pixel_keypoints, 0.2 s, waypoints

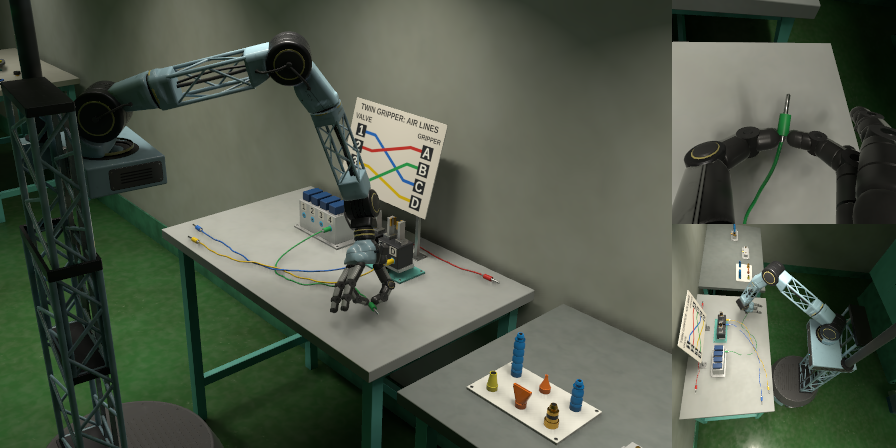R 93 219 2099, 7 98 -16, -88 -1 -47, 8, tips 0 -18 159, 30 95 176, 0 13 160, -30 96 176. Base. Camera 1116, 0 -91 -41

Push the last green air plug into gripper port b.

R524541509533604508528605508t500512492i500500500m500482489r500500500 B500500500
